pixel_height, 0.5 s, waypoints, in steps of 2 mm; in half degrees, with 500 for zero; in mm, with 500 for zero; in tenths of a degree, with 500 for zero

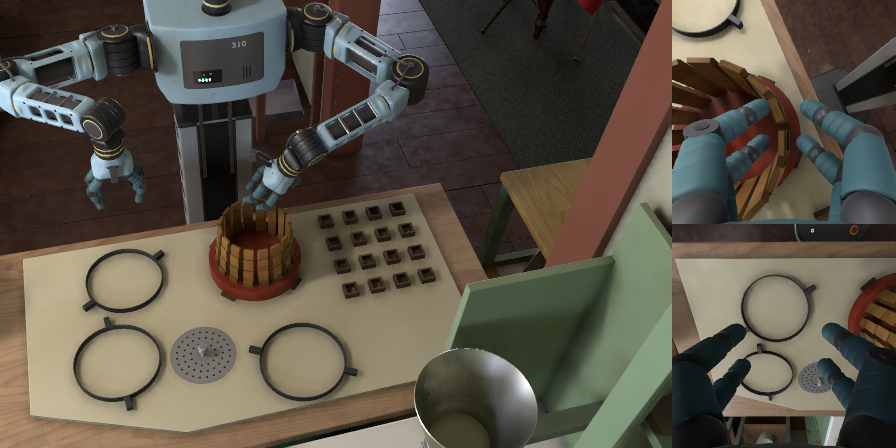R -382 1316 1185, 0 100 0, 96 0 28, 65, tips 19 -40 131, 19 40 131, -19 40 131, -19 -40 131. L -91 1421 1296, -54 84 6, 12 0 99, 25, tips 19 21 131, 19 -20 131, -19 -21 131, -19 20 131. Base. Camera 2455, 5 76 65, 100 -7 0

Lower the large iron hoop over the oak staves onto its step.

R117194570500500500499t500500500i500500500m500500500r500500500 L254187531500500500501t500499500i500499500m500499500r500501500 B500500500
